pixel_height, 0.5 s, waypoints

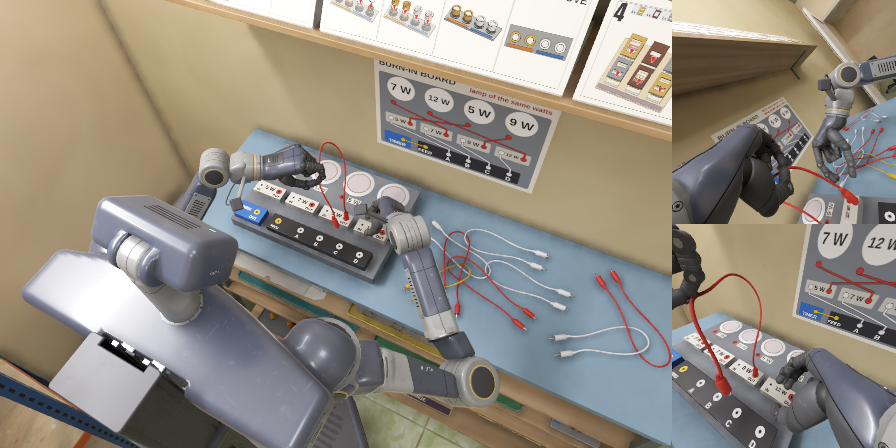R -18 1053 684, -48 87 14, 28 0 96, 26, tips 15 26 124, 24 67 126, 6 67 125, -10 40 66, -21 39 59. L -124 934 729, 66 75 6, -74 67 -8, 0, tips 18 -39 107, 19 -52 108, 6 -45 63, -10 -43 56, -22 -41 51. Base. Camera 1202, -8 83 55, 100 9 0

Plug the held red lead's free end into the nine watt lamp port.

R369223149500500500501t500500500i500500500m500500500r500500500l499501499 L341187242501479499500t501492495i502507495m500500500r500500500l500500500 B500500500
